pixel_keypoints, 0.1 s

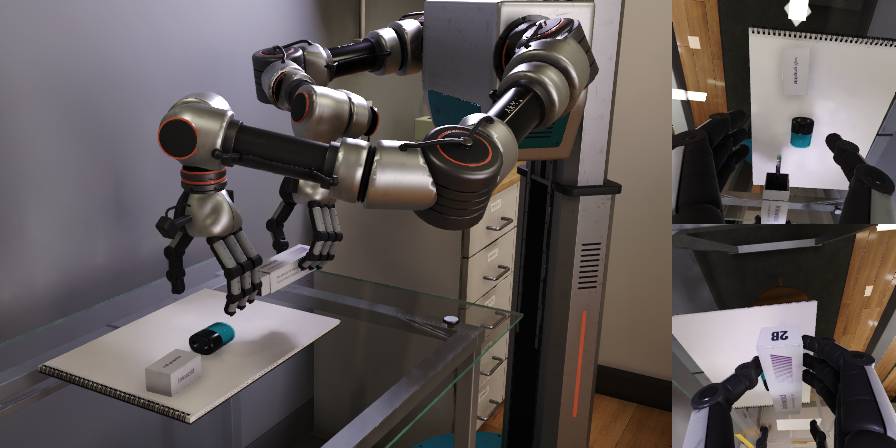R -61 52 1267, -14 99 5, 85 15 -51, 37, tips 0 -29 145, 23 26 146, 0 26 147, -23 26 147. L -173 92 1093, 1 95 30, -86 -14 48, 91, tips 0 58 145, 23 -51 147, 0 -50 147, -23 -48 146. Base. Camera 513, 1 -96 -27

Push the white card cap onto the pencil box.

R472436500451543497472550503t500505499i500498499m500496499r500498499 L344491469322609467380628475t500492500i500510500m500505500r500505500 B500500500
